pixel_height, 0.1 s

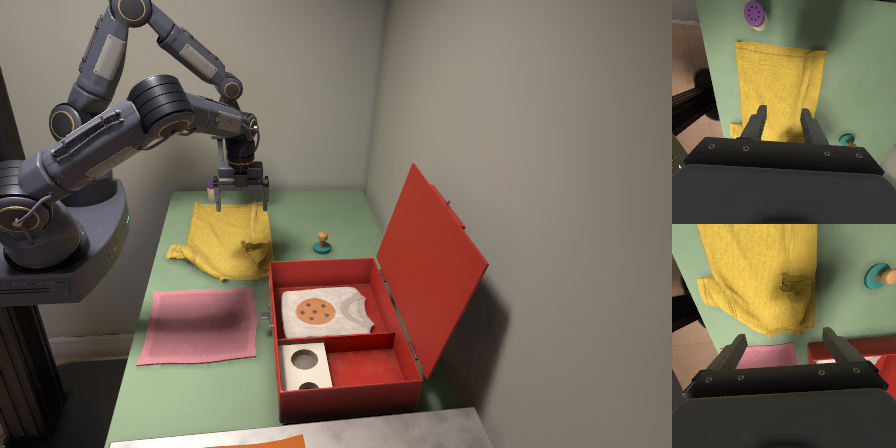R -205 627 1125, 0 100 0, 99 0 16, 110. L -277 604 1372, 0 100 0, 99 0 17, 49. Base. Camera 815, 4 51 86, 100 -7 0

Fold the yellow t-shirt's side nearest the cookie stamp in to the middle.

R242207180 L231158211
